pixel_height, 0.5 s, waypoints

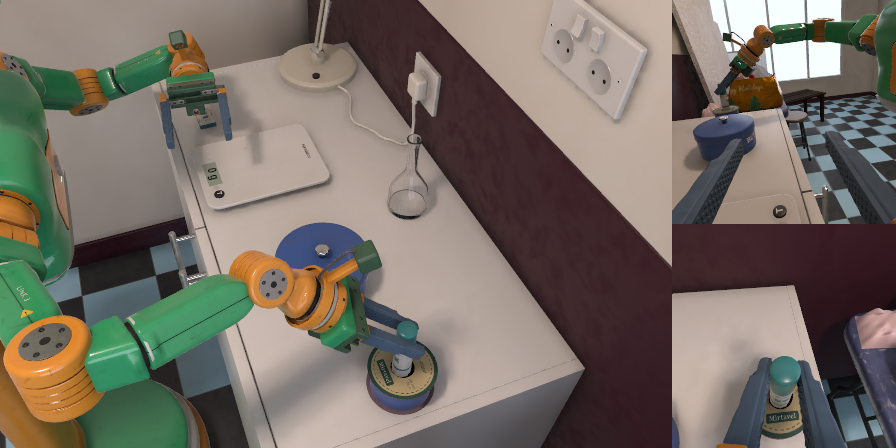R 90 660 422, 73 67 12, 14 2 -99, 24. L -221 644 792, 23 7 -97, -97 0 -24, 80. Camera 771, 0 73 68, 100 0 0

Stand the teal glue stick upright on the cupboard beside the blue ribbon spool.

R411327132500500500496 L198135127500500500500
